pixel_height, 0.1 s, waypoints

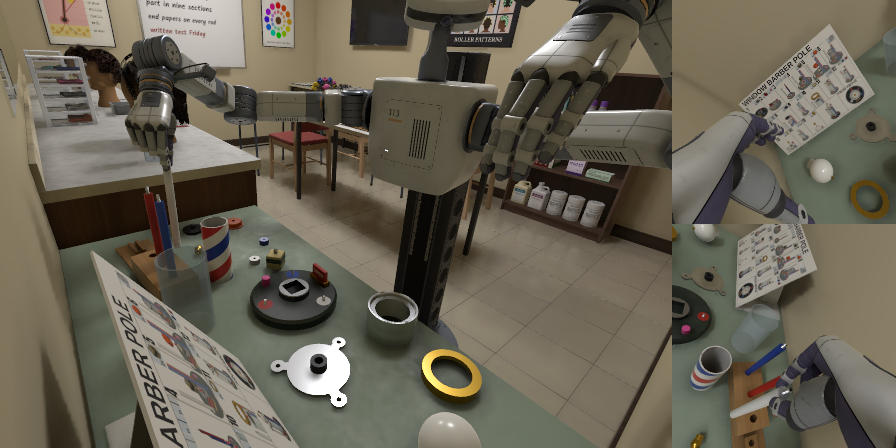R -337 213 693, 0 100 0, 16 0 -99, 3, tips 15 33 124, 16 57 126, 7 45 63, -10 43 56, -22 41 51. L 206 87 367, 0 100 0, 80 0 60, 96, tips 15 12 123, 21 -106 124, 4 -106 125, -13 -107 122, -28 -104 102. Base. Camera 470, 2 44 90, 100 -5 0

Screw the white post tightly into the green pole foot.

R201157264500500500497t503526490i505474488m500500500r500500500l501499501 L523154384 B500500500
